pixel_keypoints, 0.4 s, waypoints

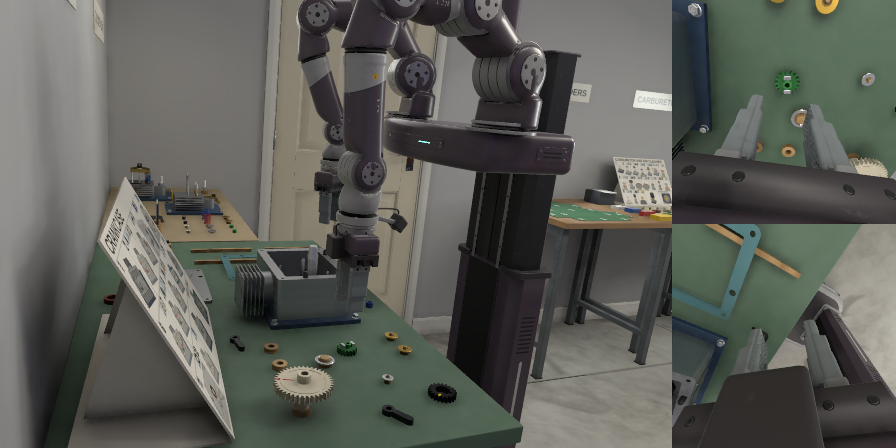R -17 -17 1362, -8 97 23, 50 -16 85, 40. L 23 129 895, -8 97 23, 35 25 -90, 42. Base. Camera 426, 8 -97 -23

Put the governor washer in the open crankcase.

R496421500 L562588407563710405545681411 B500500500
